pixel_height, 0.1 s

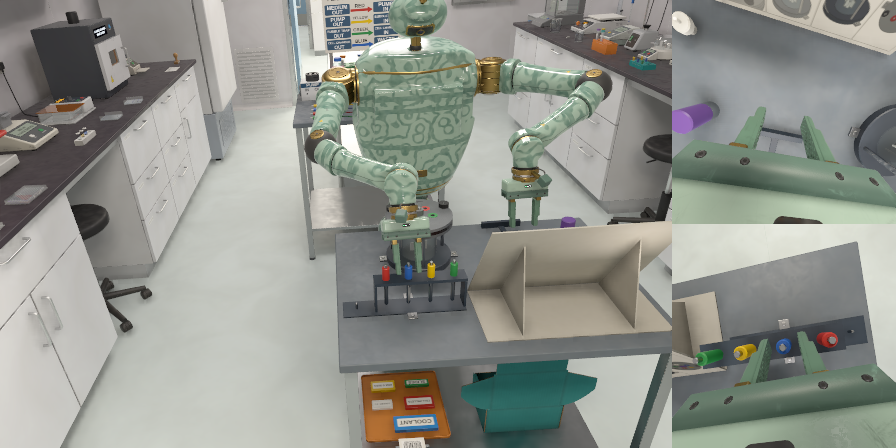R 128 705 1015, 3 90 -43, -100 0 -6, 38. L 468 712 1219, 1 98 -20, -100 1 -4, 50. Base. Camera 821, -3 49 87, 100 7 0

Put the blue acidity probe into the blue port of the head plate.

R407268114500500500500 B500500500
